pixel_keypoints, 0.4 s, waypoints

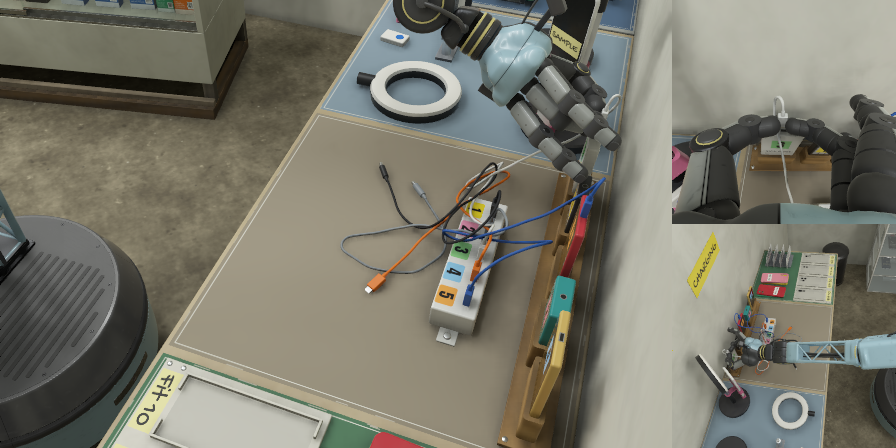R 350 -142 900, 83 56 -1, -40 58 -71, 5, tips 0 -17 159, 30 94 176, 0 12 161, -30 94 176. Camera 721, -1 -68 -73

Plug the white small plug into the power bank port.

R684271499758341497757352501t500522484i500500500m500466474r500500500
